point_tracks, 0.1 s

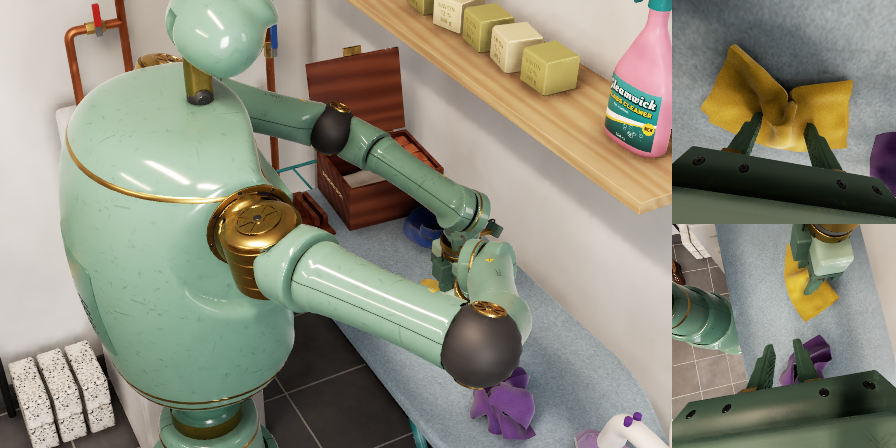R 198 160 1514, -5 47 88, 89 -39 26, 26. L 214 149 1723, 1 82 57, 44 51 -74, 58. Base. Camera 2016, -1 -82 -58
0: (474.7, 293.4, 1.408)
1: (448.5, 330.7, 1.508)
2: (473.2, 318.7, 1.520)
10: (458.9, 252.3, 1.655)
11: (466.3, 319.0, 1.694)
12: (443.2, 293.9, 1.752)
base: (0.000, 0.000, 0.000)

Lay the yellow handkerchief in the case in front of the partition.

0: (474.6, 293.4, 1.408)
1: (448.5, 330.6, 1.508)
2: (473.2, 318.6, 1.520)
10: (458.5, 252.1, 1.654)
11: (464.5, 317.1, 1.697)
12: (444.3, 295.2, 1.748)
